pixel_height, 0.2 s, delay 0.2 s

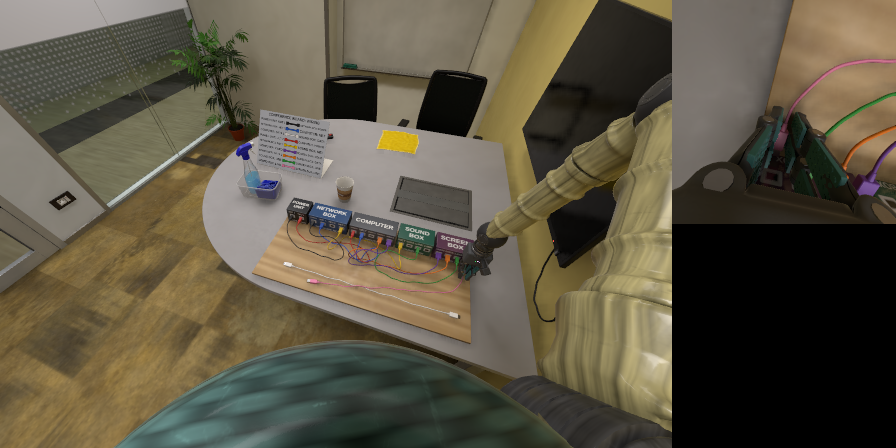R 502 851 498, 1 100 0, -94 1 33, 15. Camera 888, 0 75 66, 100 0 0

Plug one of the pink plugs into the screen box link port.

R463272031500500500497
